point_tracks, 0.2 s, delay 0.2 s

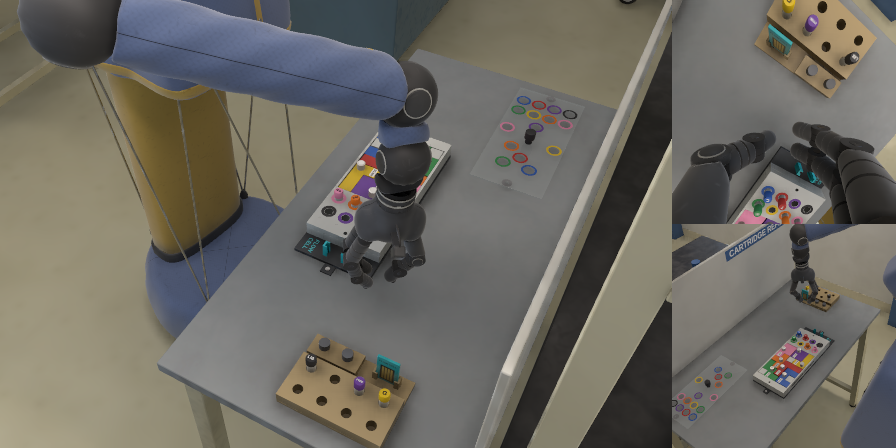R 73 82 1200, -9 66 74, -100 -4 -9, 19, tips 0 -22 177, 15 20 178, -15 20 178. Base. Camera 1916, 1 -68 -74
0: (388.1, 224.2, 1.111)
1: (389.3, 271.4, 1.202)
2: (366.4, 270.7, 1.198)
3: (0.000, -0.022, 0.177)
4: (0.015, 0.020, 0.178)
5: (-0.015, 0.020, 0.178)
base: (0.000, 0.000, 0.000)

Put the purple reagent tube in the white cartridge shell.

0: (377.2, 280.9, 1.038)
1: (380.1, 326.5, 1.129)
2: (356.2, 328.5, 1.123)
